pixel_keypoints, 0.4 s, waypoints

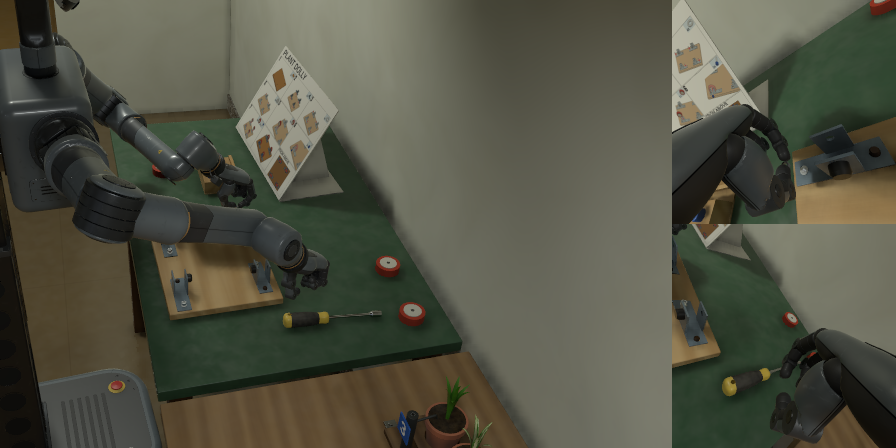R -72 140 1652, -9 81 58, 63 -41 66, 8, tips 17 29 107, 25 64 109, 6 44 75, -13 40 66. L -255 -44 2034, -9 81 59, -80 30 -53, 0, tips 17 -34 108, 25 -54 109, 6 -44 64, -14 -43 57. Base. Camera 2022, 9 -81 -58

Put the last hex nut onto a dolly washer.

R469531500t500500500i500500500m500500500r500500500 L402423501398484501405480501t500496498i499504498m500500500r500500501 B500500500
